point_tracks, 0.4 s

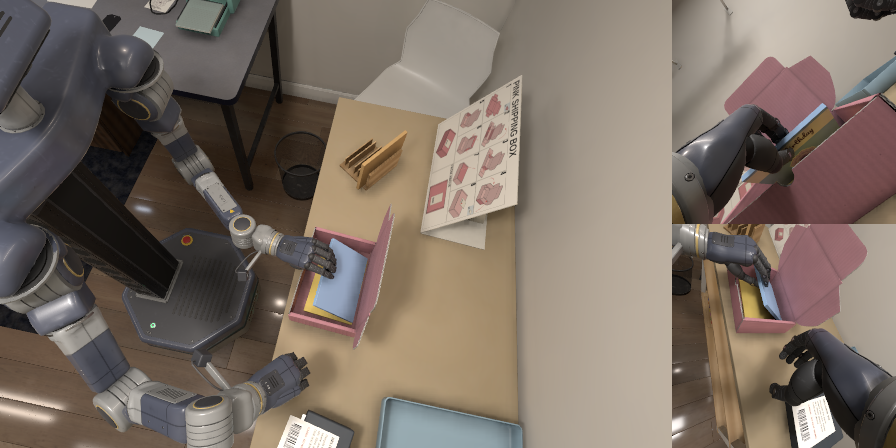R -119 316 770, -7 42 91, 80 -51 30, 42, tips 15 19 124, 21 75 125, 4 76 125, -13 75 122, -28 78 110. L -20 123 920, 76 46 45, -53 5 85, 5, tips 16 -36 124, 21 -57 125, 5 -55 125, -12 -52 122, -27 -53 109. Base. Camera 1753, 7 -42 -91
0: (273.6, 370.3, 0.661)
1: (265.6, 382.9, 0.761)
2: (290.6, 364.2, 0.779)
3: (0.015, 0.019, 0.124)
4: (0.021, 0.075, 0.125)
5: (0.004, 0.076, 0.125)
6: (-0.013, 0.075, 0.122)
7: (-0.028, 0.078, 0.110)
10: (287.5, 251.5, 0.866)
11: (324.4, 271.6, 0.930)
12: (329.4, 272.2, 0.909)
13: (0.016, -0.036, 0.124)
14: (0.021, -0.057, 0.125)
15: (0.005, -0.055, 0.125)
16: (-0.012, -0.052, 0.122)
17: (-0.027, -0.053, 0.109)
base: (0.000, 0.000, 0.000)

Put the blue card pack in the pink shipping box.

0: (273.6, 370.1, 0.661)
1: (265.5, 382.8, 0.760)
2: (290.5, 364.1, 0.779)
3: (0.015, 0.018, 0.125)
5: (0.004, 0.075, 0.125)
7: (-0.027, 0.078, 0.110)
10: (292.6, 250.3, 0.855)
11: (322.0, 272.1, 0.936)
12: (329.6, 272.9, 0.915)
13: (0.016, -0.034, 0.124)
14: (0.021, -0.060, 0.125)
15: (0.005, -0.057, 0.126)
16: (-0.012, -0.054, 0.121)
17: (-0.027, -0.056, 0.109)
